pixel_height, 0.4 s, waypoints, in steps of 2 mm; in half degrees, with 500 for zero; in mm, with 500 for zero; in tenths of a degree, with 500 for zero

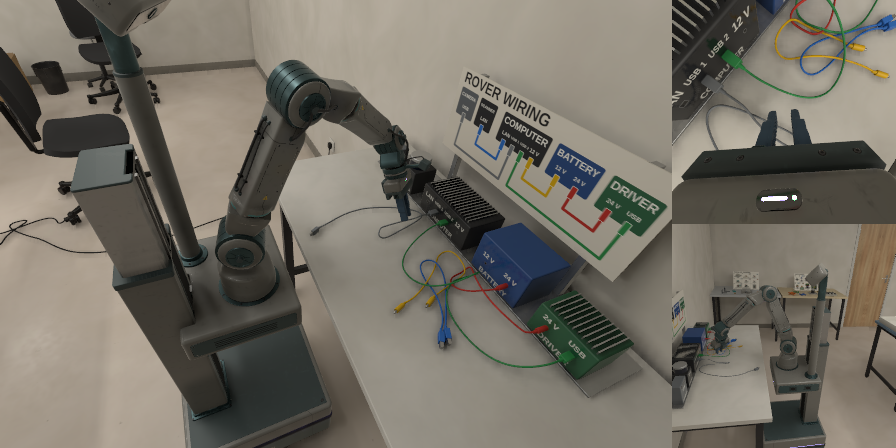R 233 646 764, 32 89 -32, -44 -16 -88, 20. Base. Camera 1540, 3 67 74, 100 -4 0

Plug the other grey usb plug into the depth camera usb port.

R376215445488569508500 B500500500
